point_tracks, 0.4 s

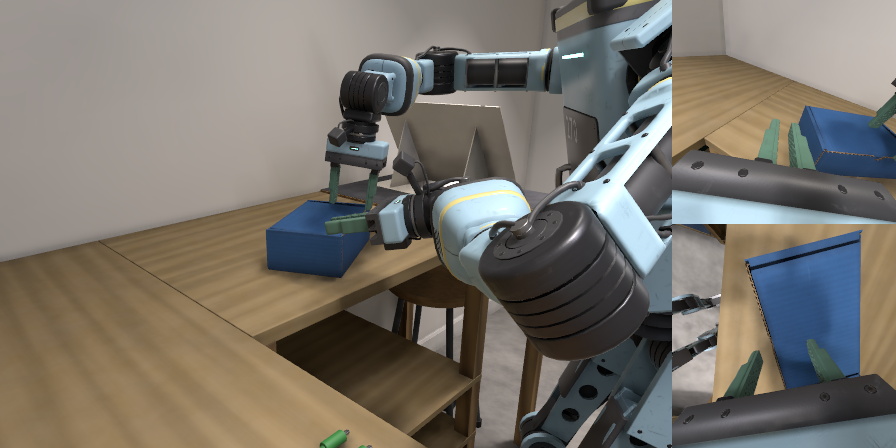R 30 -47 970, -11 94 33, -95 -20 25, 62. L 0 2 779, -90 11 42, 38 -27 88, 14. Base. Camera 359, 0 -96 -30
0: (357.6, 138.6, 0.930)
1: (370.2, 203.1, 0.959)
2: (330.3, 195.4, 0.980)
10: (408.2, 215.6, 0.728)
11: (339.3, 221.5, 0.794)
12: (331.0, 227.4, 0.764)
base: (0.000, 0.000, 0.000)

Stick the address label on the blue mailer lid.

0: (357.6, 138.6, 0.930)
1: (370.1, 203.1, 0.959)
2: (330.3, 195.3, 0.980)
10: (408.2, 215.4, 0.728)
11: (339.3, 221.3, 0.794)
12: (331.0, 227.1, 0.764)
base: (-0.008, 0.013, -0.051)
